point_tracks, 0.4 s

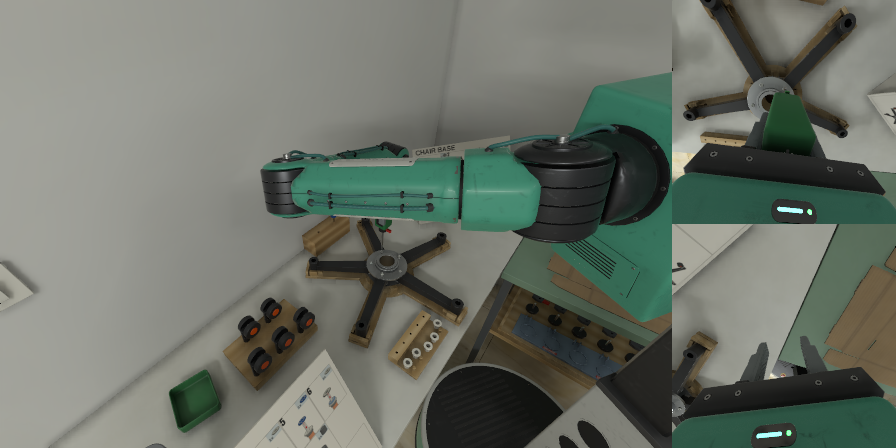R 631 -46 1058, 6 76 65, 98 7 -17, 47. L 161 -22 974, 5 76 65, 69 -50 52, 42. Base. Camera 852, -5 -76 -65
0: (533.4, 179.5, 0.980)
1: (510.2, 208.9, 1.064)
2: (531.6, 210.2, 1.052)
10: (388.6, 183.6, 0.895)
11: (392.2, 211.1, 0.990)
12: (380.2, 220.7, 0.957)
base: (0.000, 0.000, 0.000)

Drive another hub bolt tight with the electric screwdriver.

0: (533.4, 179.5, 0.980)
1: (510.2, 209.0, 1.063)
2: (531.6, 210.2, 1.052)
10: (388.3, 186.8, 0.901)
11: (391.1, 214.6, 0.993)
12: (381.0, 222.6, 0.966)
